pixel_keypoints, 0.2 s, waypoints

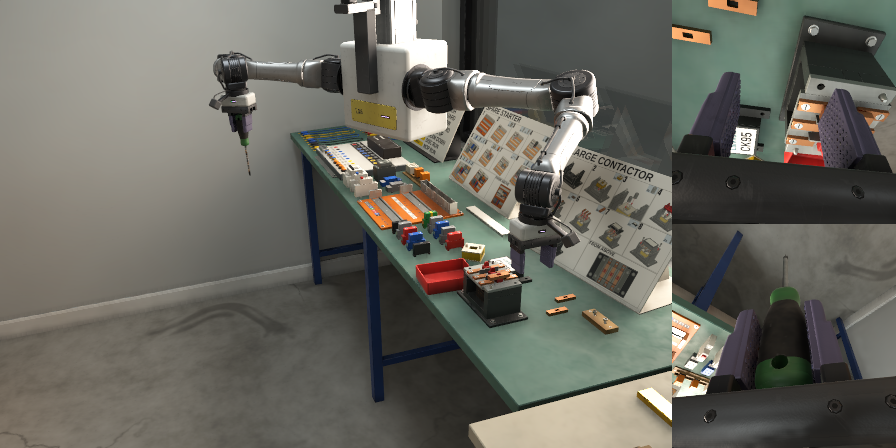R -292 -300 1846, 7 91 40, -92 -10 37, 31. L 431 85 1309, 7 92 40, -96 17 -22, 60. Base. Camera 763, -7 -91 -40

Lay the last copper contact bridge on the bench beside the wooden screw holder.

R400297500409354503402354497 L676473499657553500690543500 B500500500
